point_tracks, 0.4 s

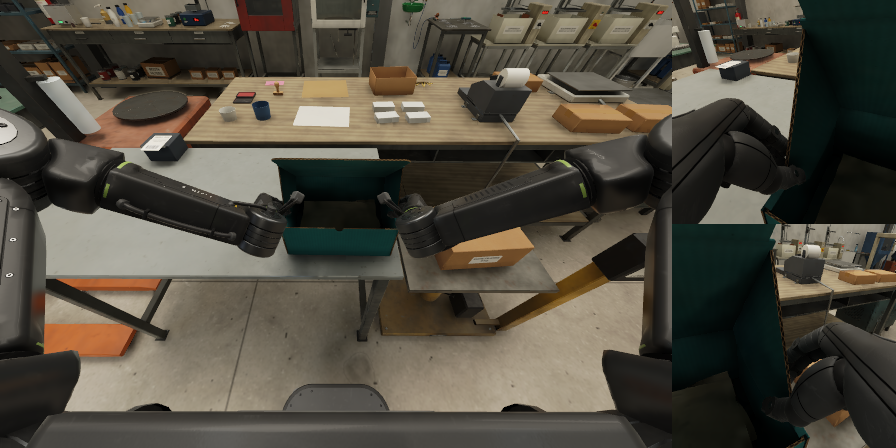R 151 -36 572, -32 10 94, 75 -59 32, 20, tips 13 23 105, 20 57 105, 5 56 105, -9 33 55, -18 33 50. L -133 -38 572, 32 9 94, 75 58 -31, 3, tips 14 -28 106, 21 -48 107, 5 -40 103, -8 -36 47, -19 -36 43. Base. Head 0 50. Camera 578, 0 -64 -77
0: (427.6, 199.6, 0.459)
1: (389.0, 213.6, 0.566)
2: (399.4, 204.6, 0.579)
3: (0.013, 0.023, 0.105)
4: (0.020, 0.057, 0.105)
5: (0.005, 0.056, 0.105)
6: (-0.009, 0.033, 0.055)
7: (-0.018, 0.033, 0.050)
10: (251.0, 198.9, 0.459)
11: (285.8, 210.6, 0.568)
12: (279.6, 205.4, 0.575)
13: (0.014, -0.028, 0.106)
14: (0.021, -0.048, 0.107)
15: (0.005, -0.040, 0.103)
16: (-0.008, -0.036, 0.047)
17: (-0.019, -0.036, 0.043)
base: (0.000, 0.000, 0.000)
head: (0.001, 0.871)

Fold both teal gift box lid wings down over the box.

0: (427.8, 199.4, 0.461)
1: (389.4, 213.2, 0.567)
2: (399.4, 204.7, 0.580)
3: (0.012, 0.023, 0.104)
4: (0.020, 0.054, 0.105)
7: (-0.018, 0.033, 0.049)
10: (251.7, 198.7, 0.460)
11: (286.1, 210.6, 0.570)
12: (280.9, 206.2, 0.576)
13: (0.009, -0.046, 0.099)
14: (0.018, -0.036, 0.103)
15: (0.005, -0.040, 0.102)
17: (-0.018, -0.036, 0.043)
head: (0.003, 0.872)
